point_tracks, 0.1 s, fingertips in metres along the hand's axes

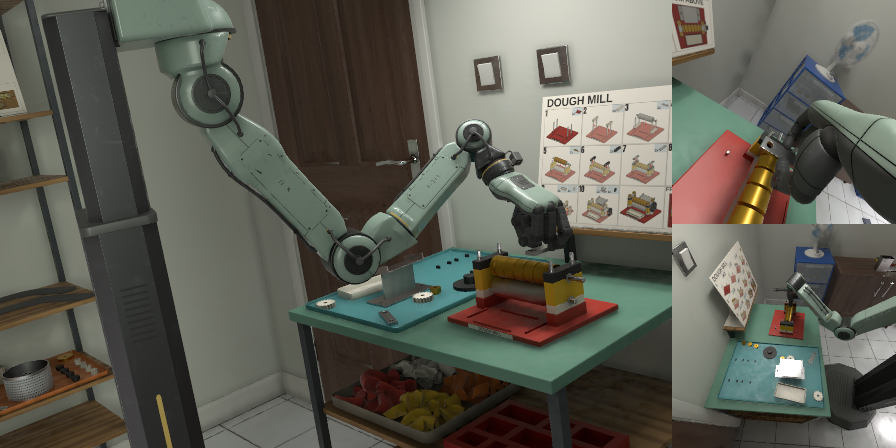R 404 53 1407, 19 97 16, 53 3 -84, 8, tips 22 36 129, 24 72 131, 8 54 76, -13 52 67. Base. Camera 1300, -16 -97 -20
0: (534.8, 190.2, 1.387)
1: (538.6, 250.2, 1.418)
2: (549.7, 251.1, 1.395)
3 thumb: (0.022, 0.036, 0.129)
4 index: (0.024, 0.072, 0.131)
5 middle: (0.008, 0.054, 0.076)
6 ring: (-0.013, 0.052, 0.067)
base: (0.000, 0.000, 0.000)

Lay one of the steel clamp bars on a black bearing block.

0: (534.8, 190.3, 1.386)
1: (540.2, 250.6, 1.413)
2: (548.3, 251.3, 1.396)
3 thumb: (0.023, 0.048, 0.123)
4 index: (0.026, 0.060, 0.125)
